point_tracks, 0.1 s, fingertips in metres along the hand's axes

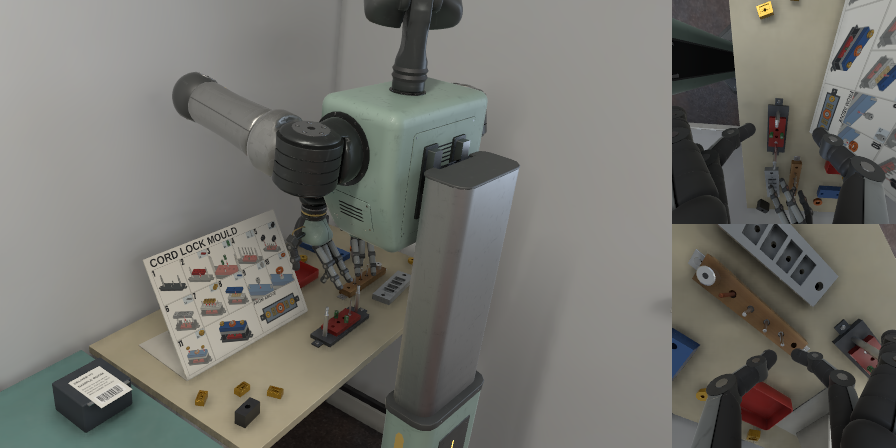R 62 109 1891, -6 93 37, 20 37 -91, 16, tips 0 -17 145, 23 102 129, 0 16 147, -23 102 129. L -62 112 1551, -7 89 44, -81 -31 50, 66, tips 0 43 145, 23 -102 129, 0 -41 147, -23 -98 133. Base. Camera 1018, 8 -90 -44
0: (359.2, 222.2, 1.847)
1: (354.7, 257.6, 1.907)
2: (357.5, 262.7, 1.875)
3 thumb: (0.000, -0.017, 0.145)
4 index: (0.023, 0.102, 0.129)
5 middle: (0.000, 0.016, 0.147)
6 ring: (-0.023, 0.102, 0.129)
10: (312.1, 225.2, 1.498)
11: (295.4, 263.5, 1.573)
12: (323.4, 276.0, 1.530)
13 thumb: (0.000, 0.043, 0.145)
14 index: (0.023, -0.102, 0.129)
15 middle: (0.000, -0.041, 0.147)
16 ring: (-0.023, -0.098, 0.133)
base: (0.000, 0.000, 0.000)

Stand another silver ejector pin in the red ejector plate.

0: (359.0, 224.2, 1.849)
1: (354.4, 259.5, 1.909)
2: (357.2, 264.7, 1.877)
3 thumb: (0.000, -0.018, 0.145)
10: (312.1, 225.2, 1.498)
11: (295.2, 263.4, 1.573)
12: (323.6, 276.1, 1.529)
13 thumb: (0.000, 0.044, 0.145)
16 ring: (-0.023, -0.102, 0.129)
